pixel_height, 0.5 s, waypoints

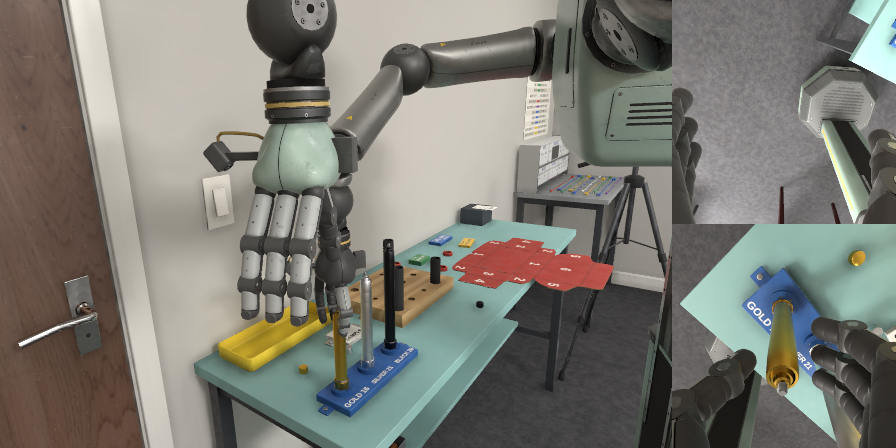R -13 391 757, 1 100 1, -27 -1 96, 42, tips 0 -31 145, 23 29 146, 0 29 147, -23 29 146. L -35 157 408, 0 100 0, 32 0 95, 126, tips 0 76 145, 23 -74 147, 0 -74 147, -23 -74 147. Base. Camera 524, -1 26 97, 100 4 0

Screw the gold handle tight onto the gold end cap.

R338319134500496500488t500507500i500493500m500492500r500493500 L306271367 B500500500
